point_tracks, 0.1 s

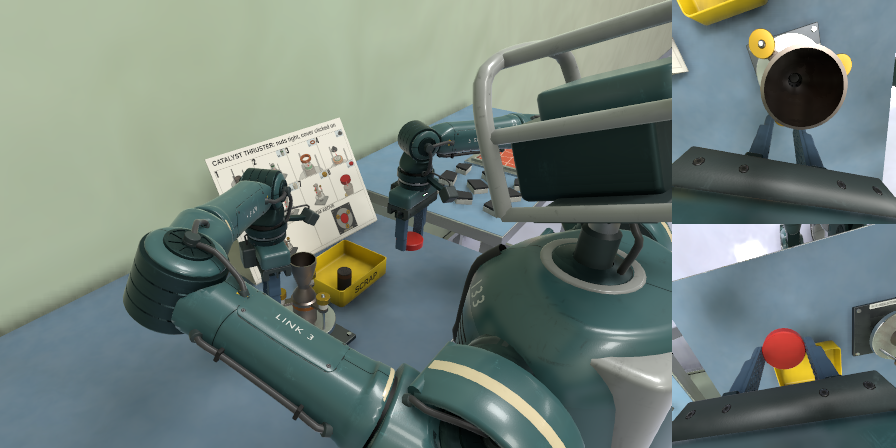R 150 28 980, 0 86 50, -64 39 -67, 54. L -114 125 852, 0 86 50, 37 47 -80, 28. Base. Camera 672, 0 -86 -50
0: (413.6, 183.5, 0.919)
1: (418.2, 229.5, 1.005)
2: (398.7, 244.3, 0.955)
10: (266.0, 236.1, 0.792)
11: (274.4, 301.7, 0.833)
12: (267.3, 286.0, 0.871)
base: (0.000, 0.000, 0.000)

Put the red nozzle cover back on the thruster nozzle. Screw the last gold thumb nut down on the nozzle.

0: (414.0, 183.4, 0.919)
1: (417.4, 230.2, 1.002)
2: (400.3, 243.3, 0.958)
10: (273.4, 233.6, 0.798)
11: (283.3, 298.1, 0.841)
12: (271.5, 284.1, 0.876)
